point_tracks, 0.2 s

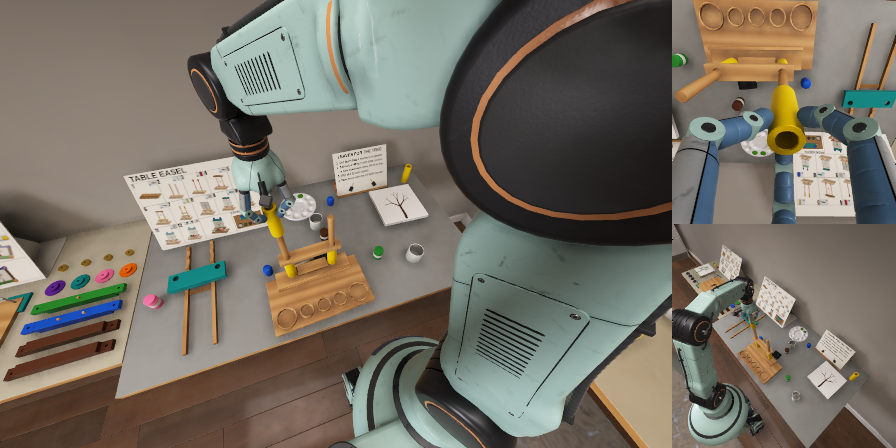R -143 -29 493, -2 62 78, -99 -14 9, 26, tips 0 -19 146, 19 11 146, -19 11 146. Base. Head -17 53. Camera 1562, 0 -61 -79
0: (255.8, 164.7, 0.399)
1: (280.1, 211.2, 0.490)
2: (259.9, 208.5, 0.495)
3: (0.000, -0.019, 0.146)
4: (0.019, 0.011, 0.146)
5: (-0.019, 0.011, 0.146)
base: (0.000, 0.000, 0.000)
head: (-0.300, 0.918)

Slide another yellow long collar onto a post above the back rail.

0: (256.5, 167.0, 0.403)
1: (277.3, 212.3, 0.495)
2: (263.7, 210.4, 0.498)
3: (0.000, -0.011, 0.142)
4: (0.009, 0.005, 0.142)
5: (-0.008, 0.005, 0.141)
head: (-0.299, 0.918)
